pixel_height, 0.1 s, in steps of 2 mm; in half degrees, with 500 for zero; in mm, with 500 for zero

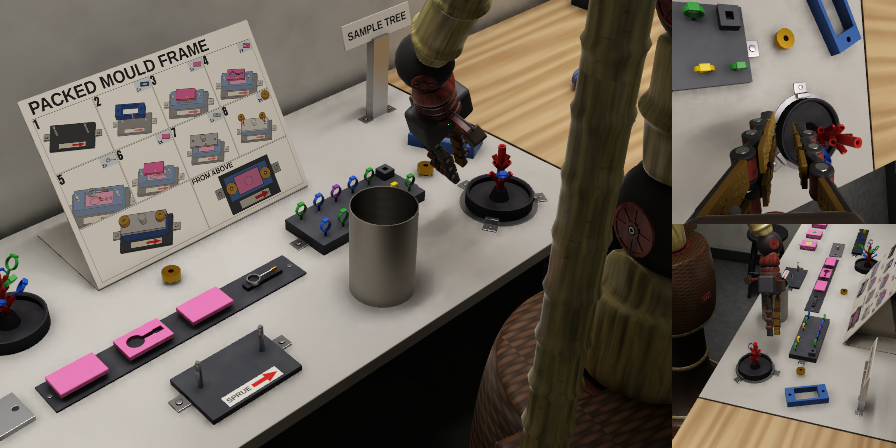R 183 832 1307, 24 87 43, 72 -46 52, 18. Camera 1739, 0 59 81, 100 1 0

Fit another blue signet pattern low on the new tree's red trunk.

R441161453499518507500
